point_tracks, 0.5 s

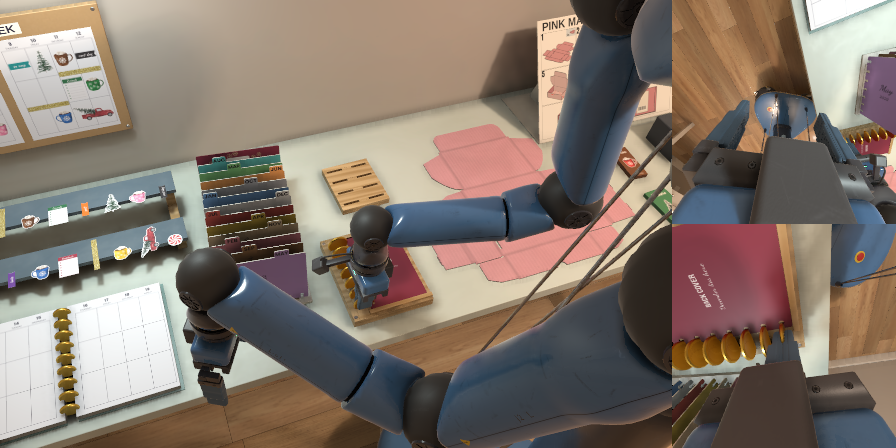R 54 149 1175, -3 64 77, 33 73 -60, 4. L -161 209 891, -3 64 76, 17 -75 64, 94. Base. Camera 1035, 3 -64 -77
0: (366.9, 263.1, 1.082)
1: (360.3, 294.4, 1.182)
2: (364.7, 304.2, 1.168)
10: (217.1, 322.3, 0.799)
11: (237.0, 330.9, 0.928)
12: (215.4, 400.3, 0.855)
base: (0.000, 0.000, 0.000)

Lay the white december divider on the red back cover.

0: (366.8, 260.3, 1.075)
1: (358.7, 289.0, 1.179)
2: (365.9, 305.1, 1.156)
10: (215.3, 321.0, 0.796)
11: (232.2, 339.5, 0.913)
12: (215.3, 384.3, 0.867)
base: (0.000, 0.000, 0.001)
